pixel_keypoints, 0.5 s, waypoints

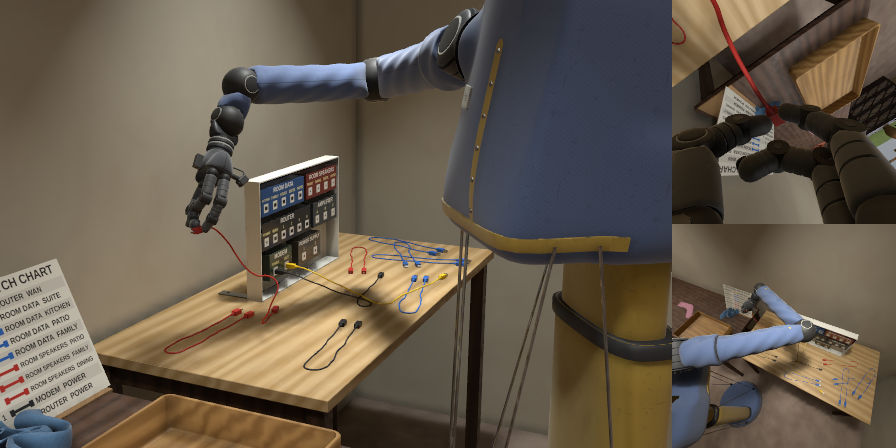R -295 -1 1806, -17 89 -42, 55 -27 -79, 0, tips 0 -25 166, 15 2 171, -15 -25 119. Base. Camera 1573, 0 -97 -23

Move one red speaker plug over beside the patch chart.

R393548525390625523396621526t500517492i500478486m500500500
